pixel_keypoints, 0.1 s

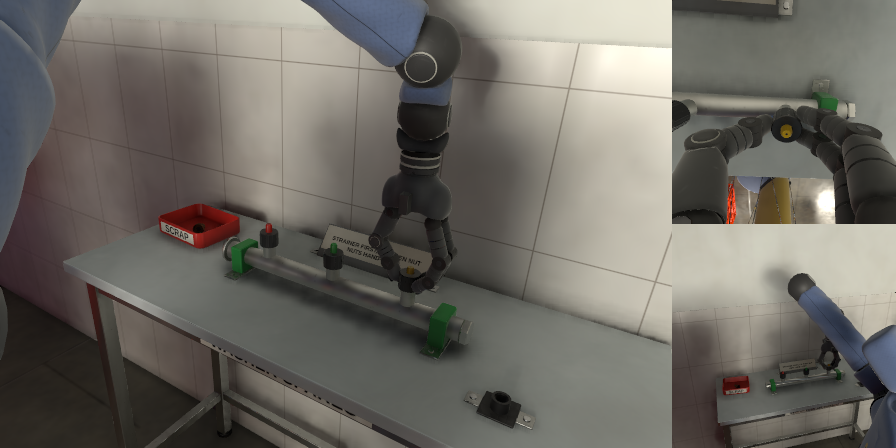R 121 83 796, -3 92 39, 85 23 -48, 25, tips 0 -24 176, 15 24 177, -15 24 178. Base. Camera 1293, 4 -92 -40

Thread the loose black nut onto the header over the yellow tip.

R578474500564570498580578505t500510497i500492498m500491497 B500500500
